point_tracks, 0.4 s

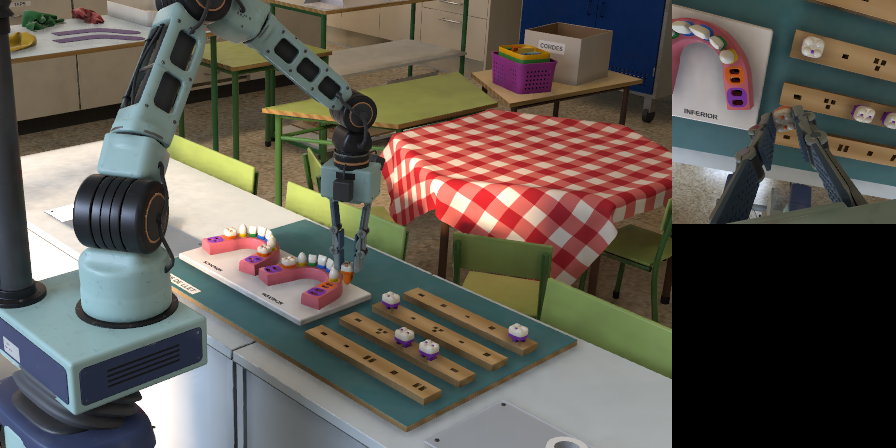R 23 63 1841, -2 93 36, 94 14 -31, 24. Base. Camera 882, 2 -93 -37
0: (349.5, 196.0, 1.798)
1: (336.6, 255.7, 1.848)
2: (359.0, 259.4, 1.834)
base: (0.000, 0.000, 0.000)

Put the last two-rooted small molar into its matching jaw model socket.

0: (330.9, 184.7, 1.863)
1: (321.6, 242.0, 1.917)
2: (337.9, 246.6, 1.897)
